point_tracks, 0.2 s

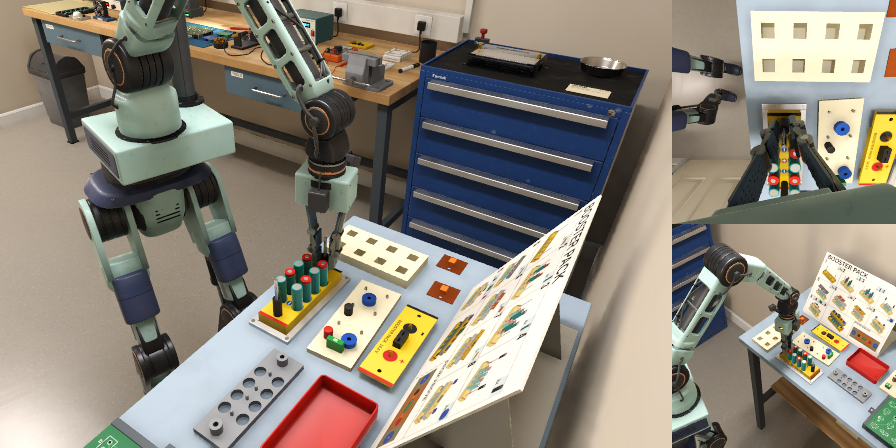R -21 60 940, -3 83 56, 95 20 -24, 18. Base. Camera 1488, 3 -83 -56
0: (325.2, 200.4, 0.873)
1: (314.2, 252.7, 0.945)
2: (333.6, 257.1, 0.936)
base: (0.000, 0.000, 0.000)

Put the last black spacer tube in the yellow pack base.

0: (325.3, 200.4, 0.873)
1: (311.6, 252.1, 0.946)
2: (336.5, 257.7, 0.934)
